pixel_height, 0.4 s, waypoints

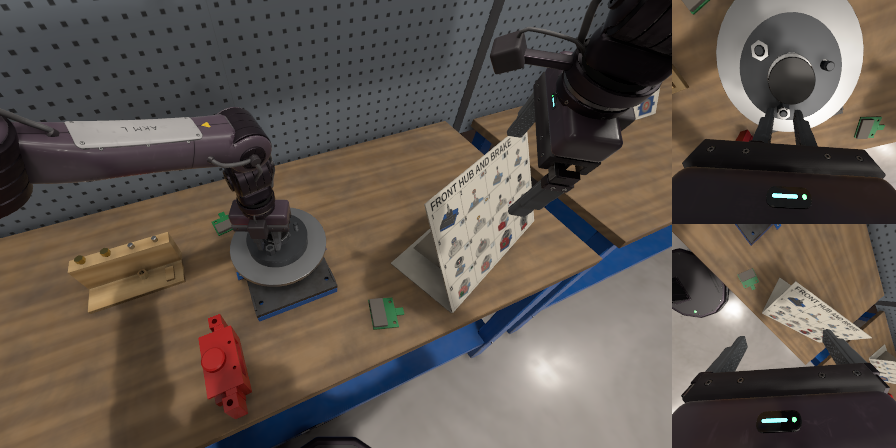R 234 262 311, 0 96 29, 19 -28 94, 110. L -148 567 409, 1 100 0, 100 -1 -1, 27. Base. Head 0 50. Camera 716, 0 77 64, 100 0 0

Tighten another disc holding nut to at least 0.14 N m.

R519165454 L268244150499397500500 B500500500
